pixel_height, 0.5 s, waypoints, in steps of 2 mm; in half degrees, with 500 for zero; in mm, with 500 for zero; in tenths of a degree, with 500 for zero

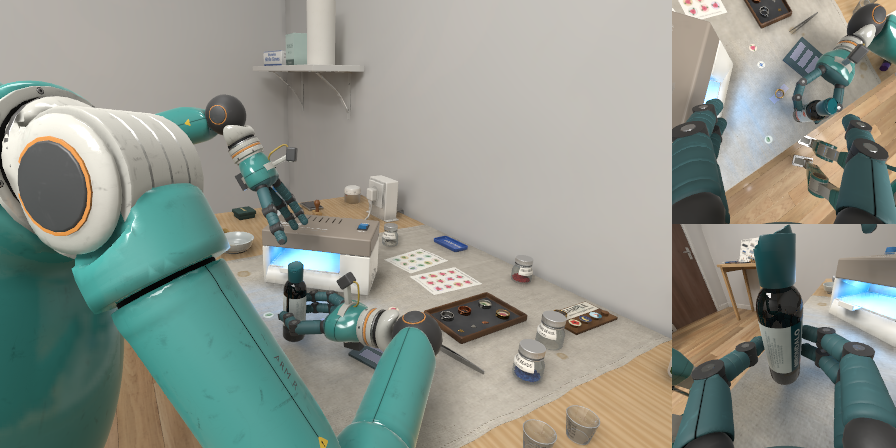R -64 397 659, -79 17 58, 59 0 81, 35, tips 0 -28 146, 12 24 146, -12 25 147. L -82 270 741, 49 85 -19, -11 -15 -98, 126, tips 0 76 145, 12 -74 147, -12 -74 147. Base. Camera 1226, 0 33 94, 100 -1 0

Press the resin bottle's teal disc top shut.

R297314409499500500485t500507499i500495499m500494498 L298230475500500501500t500500500 B500500500
